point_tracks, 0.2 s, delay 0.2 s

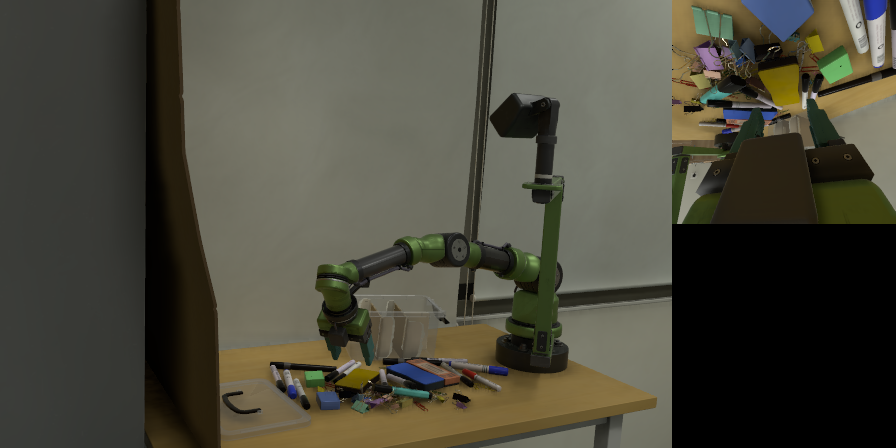R 34 268 1468, 19 75 63, -92 -9 38, 62. Camera 545, 4 -99 -13
0: (341.2, 314.0, 1.393)
1: (370.5, 356.3, 1.453)
2: (333.3, 350.1, 1.484)

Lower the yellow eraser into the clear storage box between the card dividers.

0: (340.8, 317.3, 1.393)
1: (370.0, 359.6, 1.453)
2: (332.8, 353.3, 1.484)
